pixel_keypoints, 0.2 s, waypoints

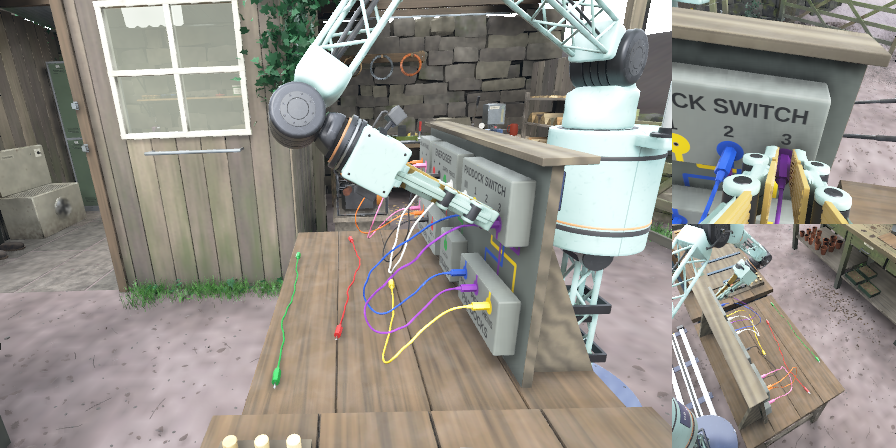R 239 -17 641, 89 44 14, -1 32 -95, 13. Camera 494, -4 -95 -32

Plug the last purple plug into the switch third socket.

R580435500635477511645490489
